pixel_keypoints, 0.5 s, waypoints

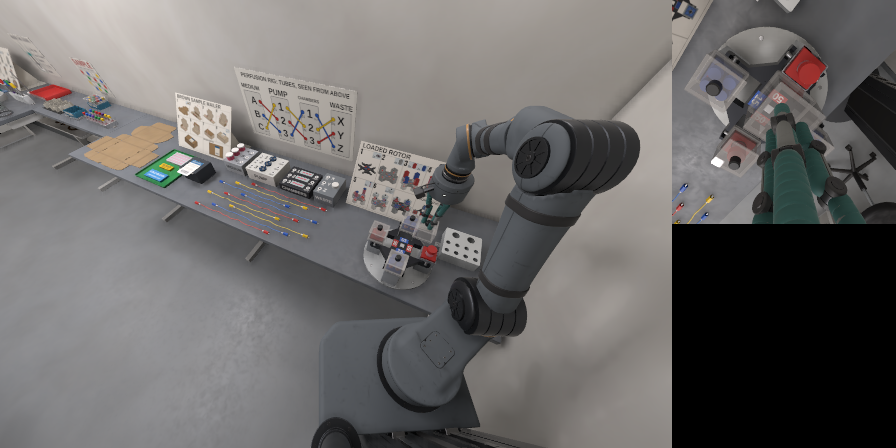R 308 -6 737, 1 60 80, 84 43 -34, 19. Base. Camera 1632, 0 -61 -79

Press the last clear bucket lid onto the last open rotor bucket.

R617484508598516504607521509 B500500500
